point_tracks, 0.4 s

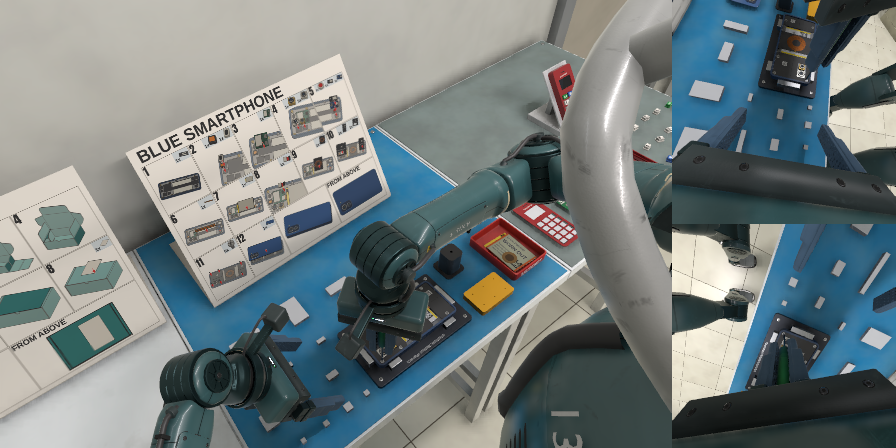R 67 174 700, 6 67 74, -95 -18 24, 12. L -34 214 695, 57 20 79, 58 58 -57, 100. Base. Camera 1525, -7 -66 -75
0: (381.8, 296.8, 0.610)
1: (391.9, 345.0, 0.696)
2: (370.3, 339.6, 0.704)
10: (252.8, 375.4, 0.599)
11: (335.8, 404.6, 0.660)
12: (290.0, 341.4, 0.729)
base: (0.000, 0.000, 0.000)

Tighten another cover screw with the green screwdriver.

0: (381.6, 297.3, 0.611)
1: (387.0, 345.7, 0.697)
2: (374.9, 339.3, 0.705)
10: (252.7, 375.2, 0.600)
11: (335.7, 404.5, 0.660)
12: (289.9, 341.4, 0.729)
